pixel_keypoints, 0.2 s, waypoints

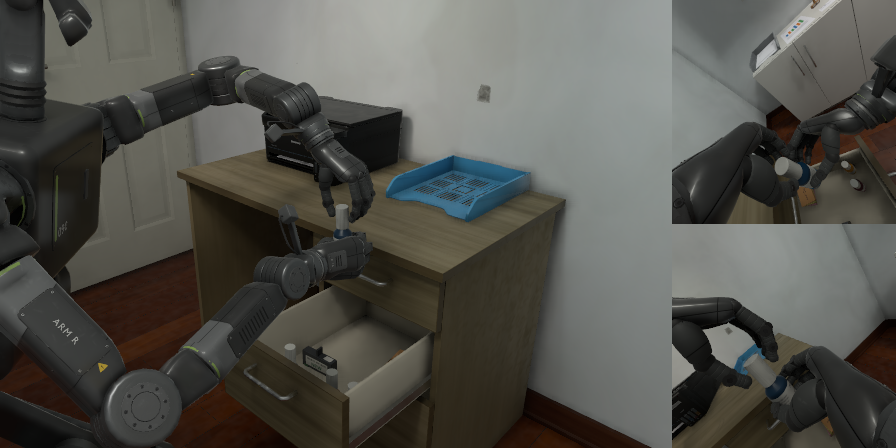R 14 31 1116, 0 -17 99, 100 -9 -1, 30, tips 14 24 124, 21 69 125, 4 69 125, -13 67 122, -28 65 109. L 13 -22 1095, 4 91 42, -84 -20 50, 33, tips 15 -23 124, 21 -71 125, 4 -70 125, -13 -71 122, -27 -74 110. Camera 884, 0 -92 -39

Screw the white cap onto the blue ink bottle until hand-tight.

R507542500497523500514521500t504534487i499480494m500488496r501496499l500501500 L503393499496479498516485501t500496500i500505500m500505500r500505500l500503500
